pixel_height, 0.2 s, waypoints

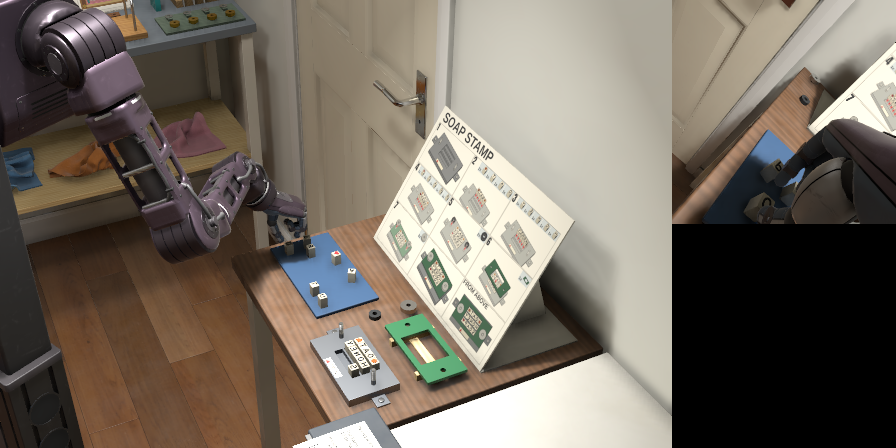R -118 1091 1533, 2 100 0, 90 -2 43, 10, tips 13 23 104, 13 56 106, 6 36 62, -8 33 55, -18 33 50. Base. Camera 1140, -1 57 82, 100 3 0

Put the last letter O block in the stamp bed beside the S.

R288234049500500500501t500501500i500501500m500500500r500500500l500500499 B500500500
